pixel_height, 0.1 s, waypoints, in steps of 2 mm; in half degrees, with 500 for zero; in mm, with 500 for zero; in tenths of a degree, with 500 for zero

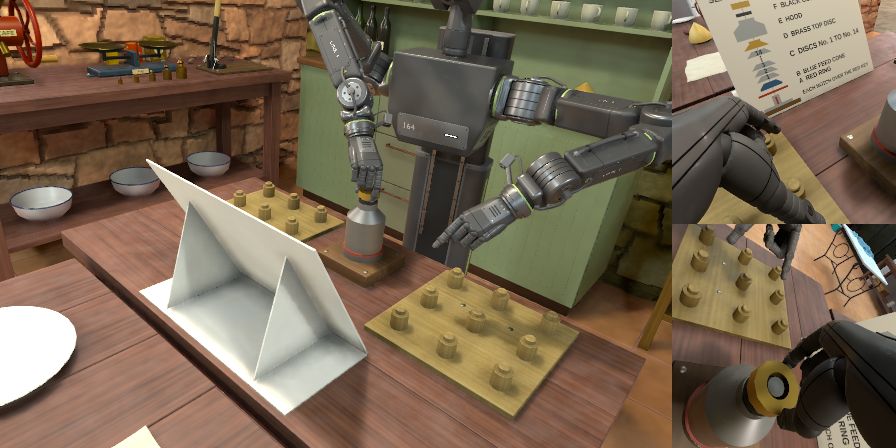R 99 408 973, 0 100 1, 29 1 -96, 16, tips -3 22 101, 14 62 105, 5 37 53, -9 35 47, -18 35 43. L 257 428 832, -33 84 43, 79 0 61, 59, tips 13 9 104, 12 -88 104, 5 -37 62, -8 -34 55, -18 -33 50. Base. Camera 1346, 3 45 89, 100 -8 0

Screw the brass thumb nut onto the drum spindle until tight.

R368191470499587501485t516522494i503470489m500500500r501499500l500499501 L453236460500500500499t500500500i500500500m500500500r500500500l500500499 B499501500
